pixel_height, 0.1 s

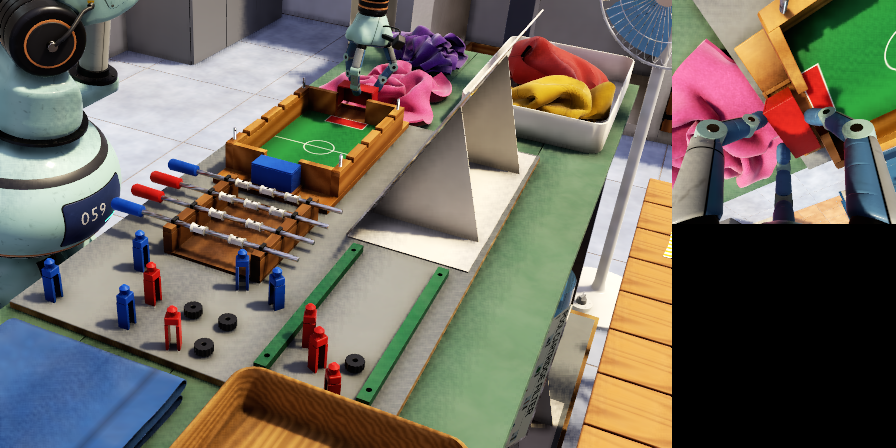R 97 636 1614, -4 100 -6, -99 -5 -12, 46, tips 0 -29 146, 30 17 146, -25 14 146. Base. Camera 726, 3 52 85, 100 -6 0

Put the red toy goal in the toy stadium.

R362084090500500499485t500503499i492496498m503499499 B500500500
